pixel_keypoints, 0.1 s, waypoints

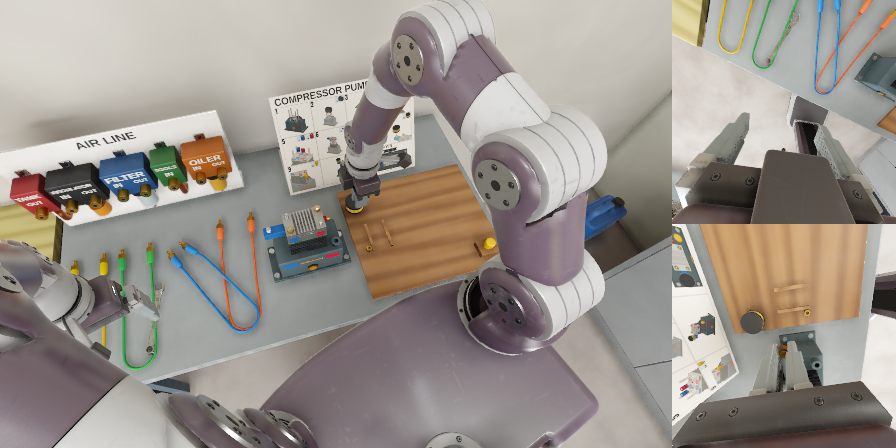R 55 -59 863, 1 47 88, 31 83 -45, 12. L -341 163 575, 0 48 88, 85 -46 25, 94. Base. Camera 906, 0 -48 -88

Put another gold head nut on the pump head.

R512408429507455432515463442 L236621500319626500247683500 B500500500
